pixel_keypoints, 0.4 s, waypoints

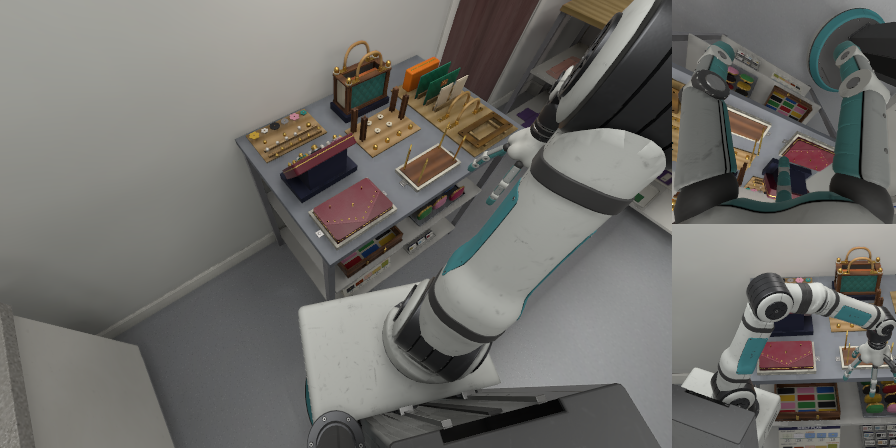R 436 -115 749, 0 50 87, -98 18 -10, 158, tips 0 -90 147, 85 -28 147, 53 73 147, -53 73 147, -85 -28 147. Base. Head -12 60. Camera 825, 0 -50 -87

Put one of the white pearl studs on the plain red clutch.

R697379500701422500637439500 B488608407
